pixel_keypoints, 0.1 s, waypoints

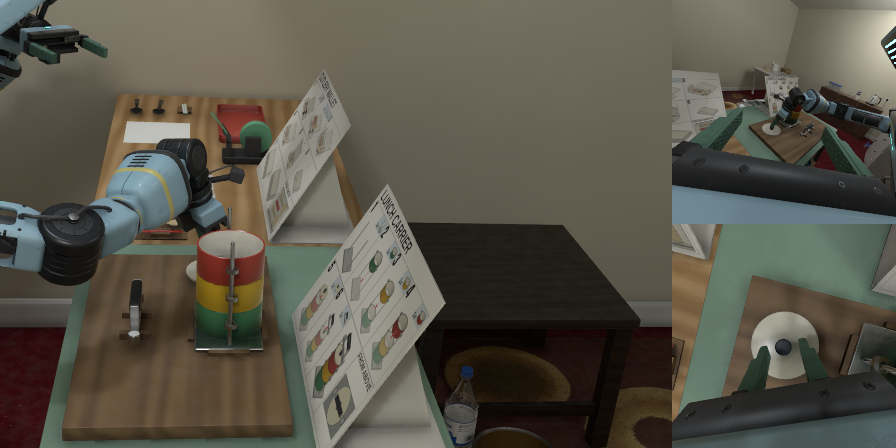R -224 50 1831, 22 79 57, 58 37 -72, 40. L -519 -341 1977, 74 39 -55, -65 22 -72, 110. Base. Camera 883, 8 -91 -41

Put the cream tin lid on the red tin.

R360476504372542504386562504 L208221500 B500500500
